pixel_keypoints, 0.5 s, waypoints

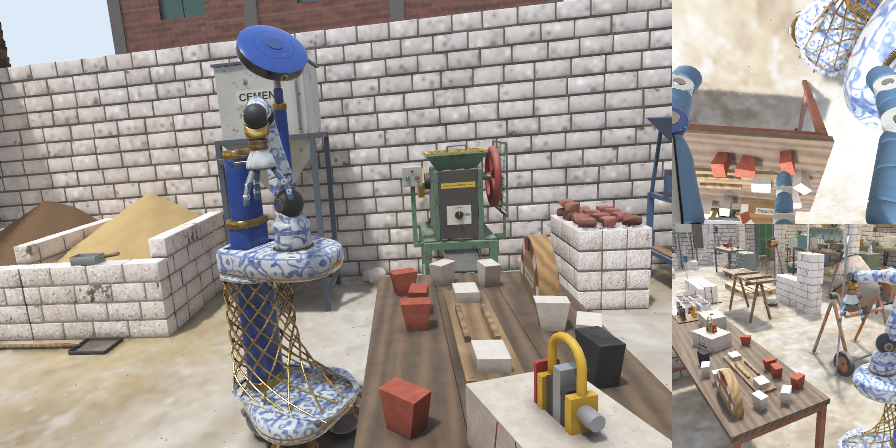R -222 -80 1469, 8 98 19, 54 -20 82, 142, tips 0 -82 147, 71 41 147, -71 41 147. Base. Camera 524, -8 -98 -19

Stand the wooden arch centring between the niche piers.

R424402501 B523386582
